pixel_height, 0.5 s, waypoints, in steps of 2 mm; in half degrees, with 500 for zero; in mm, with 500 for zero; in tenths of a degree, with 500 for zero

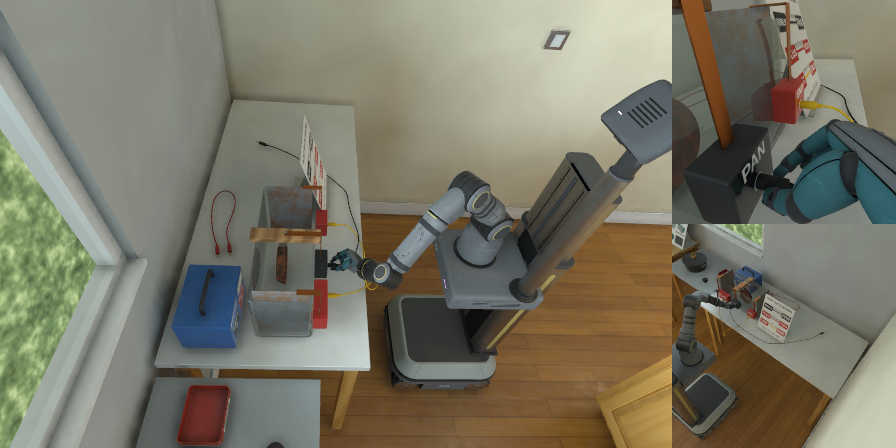R 57 1007 691, -73 68 2, 3 0 100, 4, tips 12 31 104, 13 56 106, 6 38 53. Base. Camera 1906, 5 76 65, 100 -7 0

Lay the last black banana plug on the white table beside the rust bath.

R332264450500500500506t501493500i500501500m500498505 B500500500
